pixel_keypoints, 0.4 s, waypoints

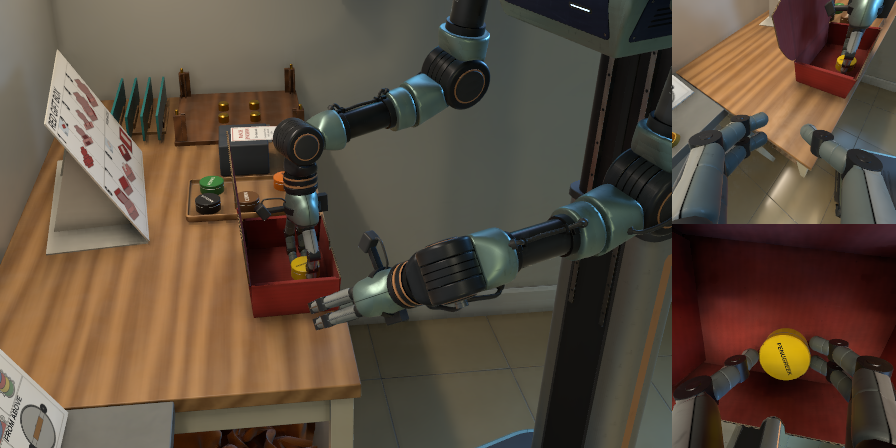R -56 74 1495, 4 91 41, -33 -38 87, 54, tips 0 -36 145, 12 35 146, -12 35 146. L -1 121 1172, -59 28 76, 74 -17 65, 34, tips 0 26 146, 12 -25 147, -12 -25 147. Base. Camera 834, 0 -87 -50

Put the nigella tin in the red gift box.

R464420481475528479462502483t500500500i500500500m500500500 L552599500513618501483633499t500500500i500500500m500499500 B500500500
